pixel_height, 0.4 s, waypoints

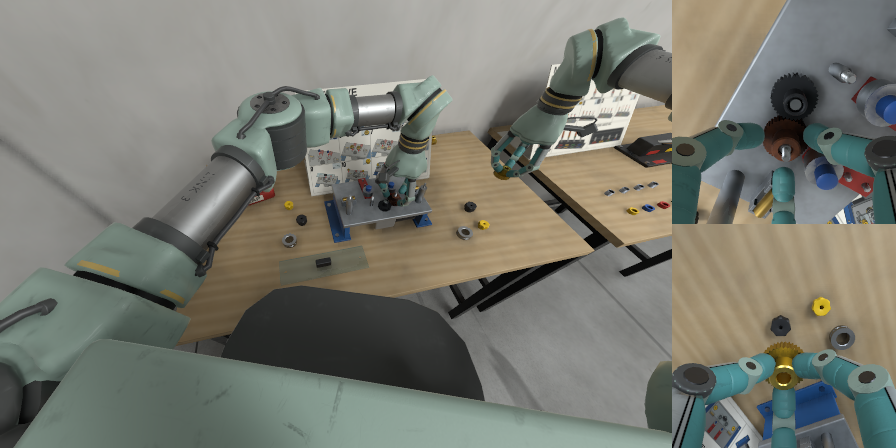R 430 368 452, 0 100 0, -69 0 -72, 16, tips 0 -16 146, 14 8 146, -14 8 145. L 164 439 429, 0 100 0, -97 0 25, 35, tips 0 25 147, 22 -13 146, -22 -13 147. Base. Camera 540, 0 80 60, 100 0 0

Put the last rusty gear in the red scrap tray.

R506167172500500500485t500514492i482490489m517490490 L396194100500500500499t500499500i500500500m500500500 B500500500
